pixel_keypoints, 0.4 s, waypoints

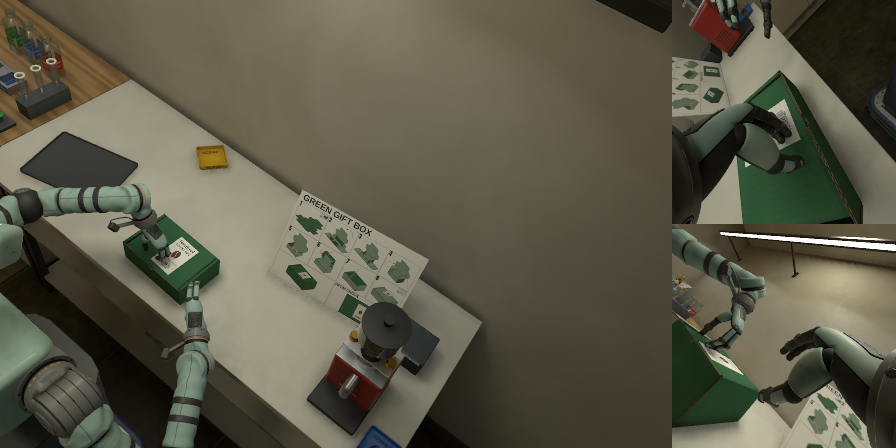R -383 195 1460, -20 -35 92, 10 -94 -33, 57, tips 13 4 104, 17 74 106, 3 74 105. L -530 82 1575, -39 49 78, -83 -56 -6, 29, tips 13 -17 105, 18 -59 105, 4 -59 105. Base. Camera 2316, 19 -61 -77

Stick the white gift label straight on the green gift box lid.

R356639501357626502358584500t500500500i500500500m500501500 L332498508317520508334537508t500500500i500497501m500497501 B500500500
